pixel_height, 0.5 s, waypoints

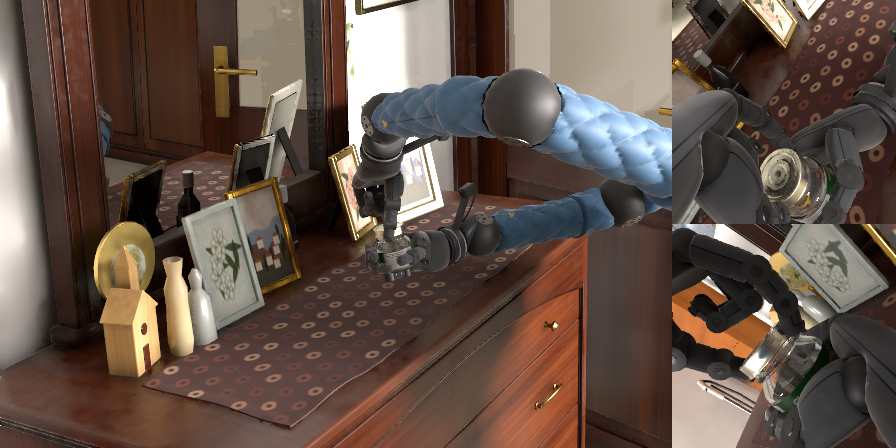R 58 576 1643, -26 -5 -96, -96 9 26, 18, tips 18 33 119, 26 76 122, 6 59 119, -14 43 57. L 59 533 1677, 13 99 -3, 34 -8 -94, 21, tips 0 -24 120, 26 -77 123, 6 -45 64, -14 -43 56. Camera 688, -2 30 95, 100 5 0

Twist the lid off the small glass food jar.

R393261111502501502485t505536482i499481498m500494498r500499500 L390226156498491502485t523452477i495554472m500501501r500500500
